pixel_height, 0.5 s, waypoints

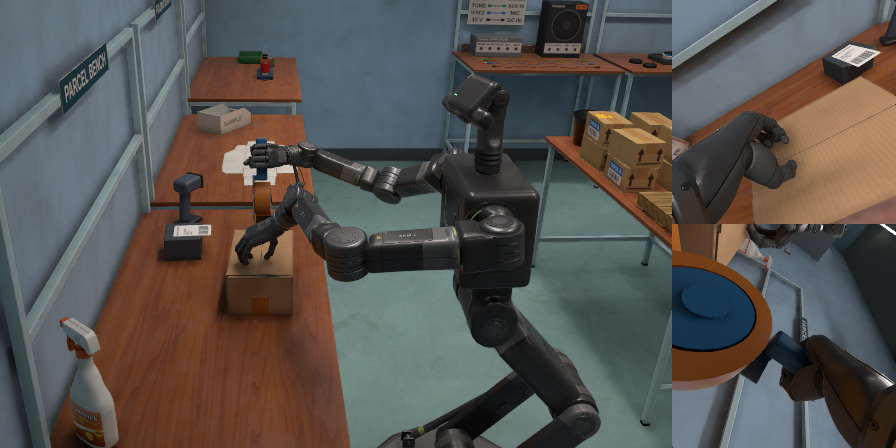R -268 732 1993, -100 5 -4, 3 -31 -95, 0, tips 18 58 109, 21 42 83, 4 33 79, -8 27 70, -20 35 90. L -183 872 1637, -3 98 20, 100 2 6, 35, tips 17 -28 122, 21 -72 125, 5 -85 124, -12 -81 121, -27 -82 109. Base. Camera 1012, 1 42 91, 100 -3 0

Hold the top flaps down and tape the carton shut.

R244167273498501499501t502524480i500495491m502499492r500502497l503495496 L260258130500500497507t498509502i500496501m499508500r500501500l500500500 B500500500
